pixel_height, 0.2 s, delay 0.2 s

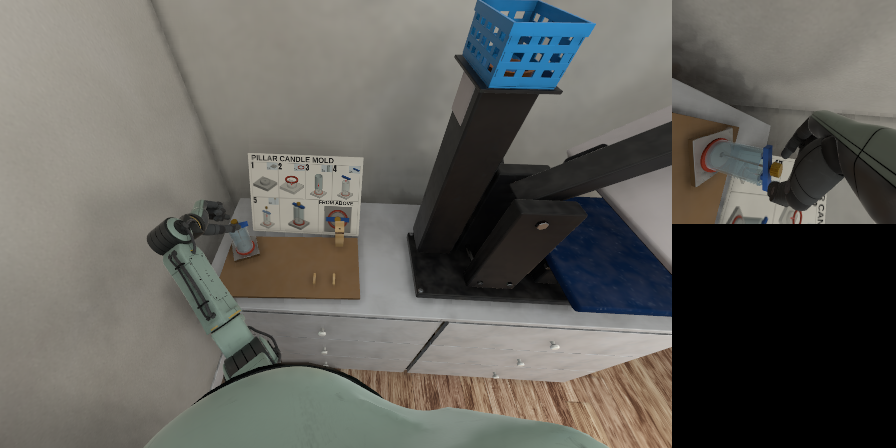R -342 636 570, 55 65 52, -71 4 70, 26, tips 19 25 148, 20 87 150, 8 52 89, -13 49 80. Base. Camera 815, 0 75 66, 100 0 0

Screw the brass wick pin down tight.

R228218189479507524499t500500500i500499500m500500499r500500500 B500500500
